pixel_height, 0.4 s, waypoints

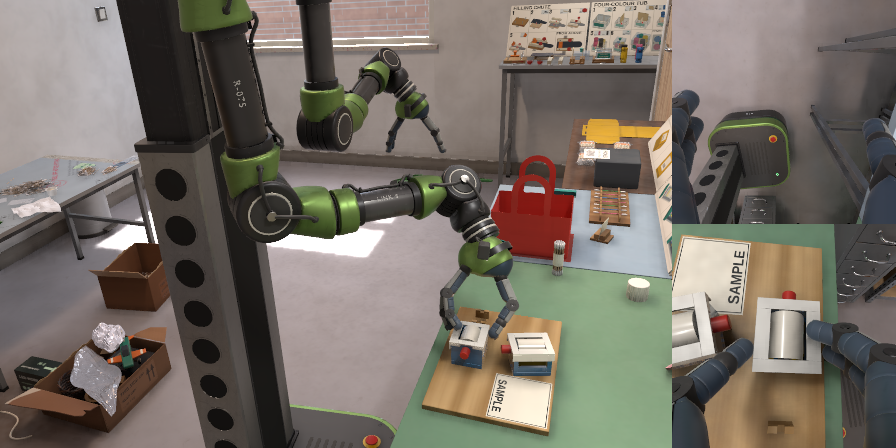R 183 584 816, -28 76 -59, -95 -14 27, 49, tips 0 -34 145, 12 26 146, -12 39 147. L 178 508 1552, 7 99 9, 91 -3 -42, 126, tips 0 75 145, 12 -74 147, -12 -74 147. Base. Camera 648, -3 42 91, 100 8 0

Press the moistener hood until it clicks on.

R473315082500500500513t500493500i500512501m500501500 L414146139500500500500 B500500500
